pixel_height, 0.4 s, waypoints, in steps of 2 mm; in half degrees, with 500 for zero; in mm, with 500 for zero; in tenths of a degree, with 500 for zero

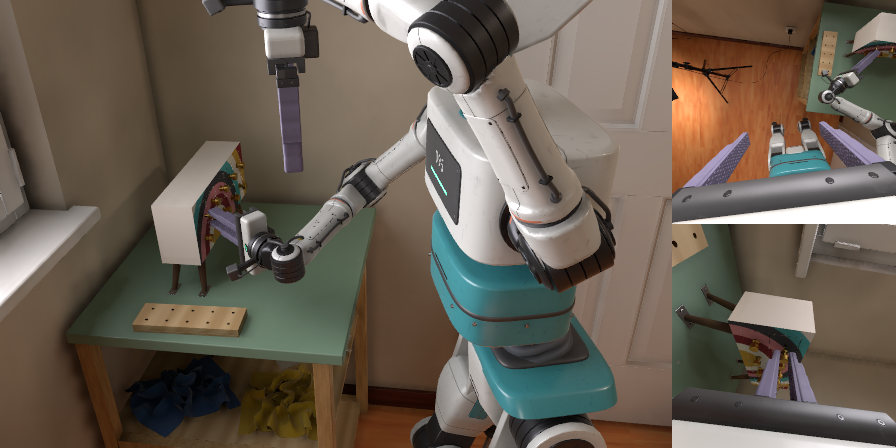R -286 684 1247, -66 1 76, 0 -100 0, 16. L -76 355 860, 0 100 0, -11 0 99, 128. Base. Camera 1630, -2 49 87, 100 4 0

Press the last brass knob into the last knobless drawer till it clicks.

R210216473501500501484 L290142638 B500500500
